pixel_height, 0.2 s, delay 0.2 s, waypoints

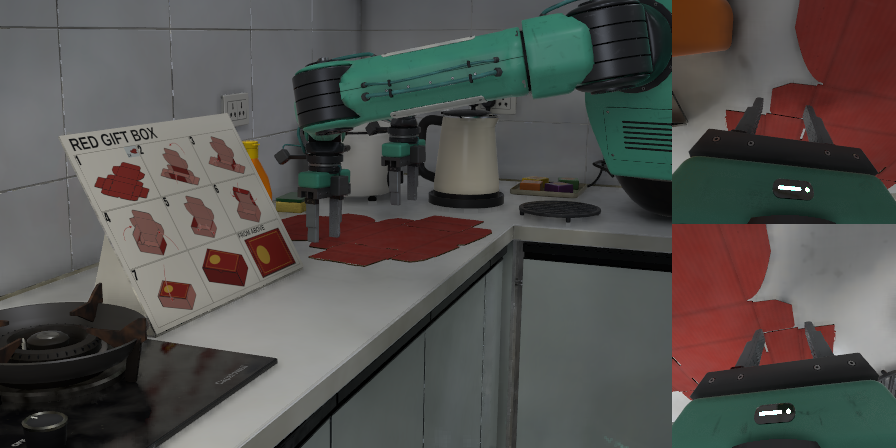R 146 345 1999, 1 100 1, 57 -1 82, 60. L -23 374 1758, -1 100 -3, 57 4 82, 60. Base. Camera 400, 0 20 98, 100 0 0

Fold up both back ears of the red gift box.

R399212021498499504500 L323240011500500500500 B500500499
